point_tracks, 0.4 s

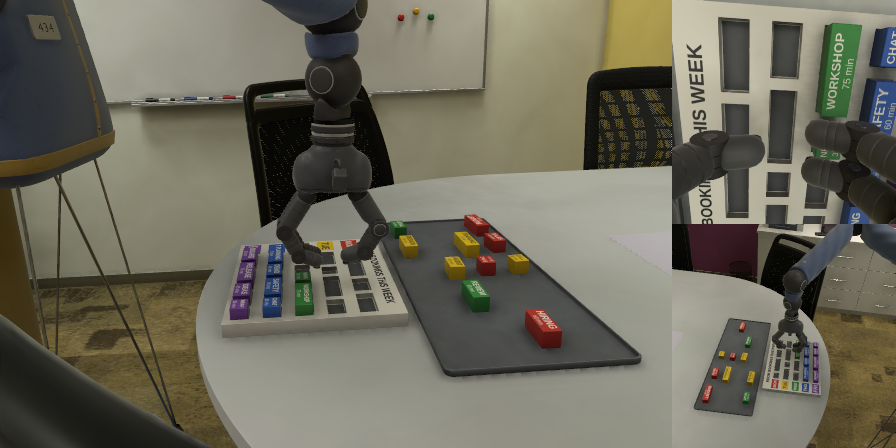R -7 56 836, -1 96 29, -100 1 -8, 27, tips 0 -25 158, 15 24 160, -15 24 160. Base. Camera 359, -3 -96 -29
0: (331.2, 181.7, 0.802)
1: (346.0, 260.3, 0.838)
2: (314.6, 260.8, 0.835)
3: (0.000, -0.025, 0.158)
4: (0.015, 0.024, 0.160)
5: (-0.015, 0.024, 0.160)
base: (0.000, 0.000, 0.000)

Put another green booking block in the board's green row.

0: (397.7, 182.8, 0.785)
1: (412.0, 262.5, 0.821)
2: (380.0, 263.7, 0.818)
3: (0.000, -0.026, 0.158)
